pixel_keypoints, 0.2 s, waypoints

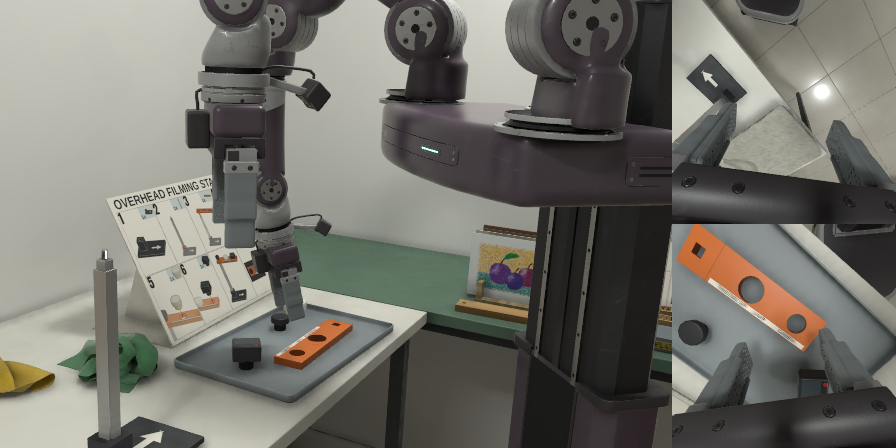R -85 146 1324, 16 94 29, 37 22 -90, 70. L -106 -1 755, -4 97 23, 27 23 -94, 94. Base. Camera 1333, 4 -97 -23

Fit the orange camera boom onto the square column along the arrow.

R457527520451608517476630526 L397321500 B500500500
